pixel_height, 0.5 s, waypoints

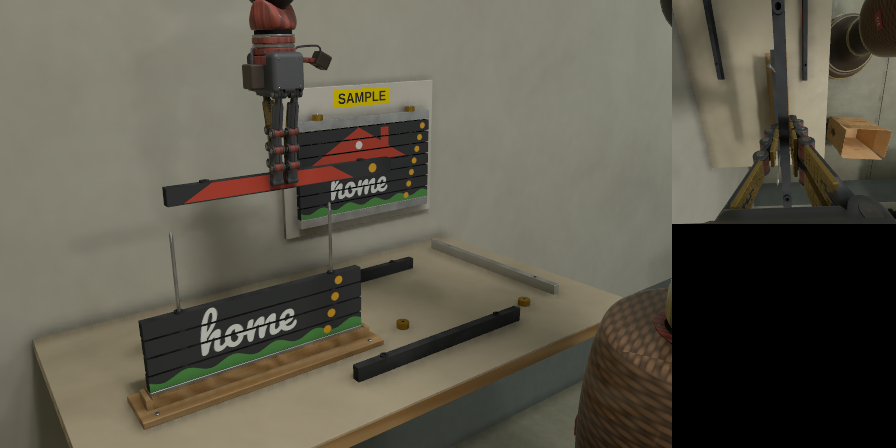R -92 185 917, 0 100 0, 55 0 -84, 14. Base. Camera 538, -1 29 96, 100 2 0

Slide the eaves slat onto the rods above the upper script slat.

R247189326504500505486
